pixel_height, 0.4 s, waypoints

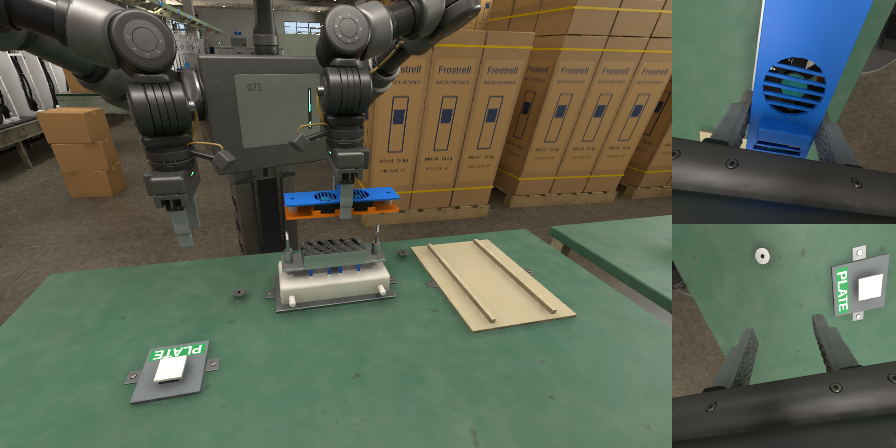R -256 284 481, 0 100 0, 20 0 -98, 56. L 16 264 554, 0 100 0, -19 0 98, 57. Base. Camera 472, 1 48 88, 100 -2 0

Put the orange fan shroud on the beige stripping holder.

R189230187500500500500 L421204201500500500490 B500500500
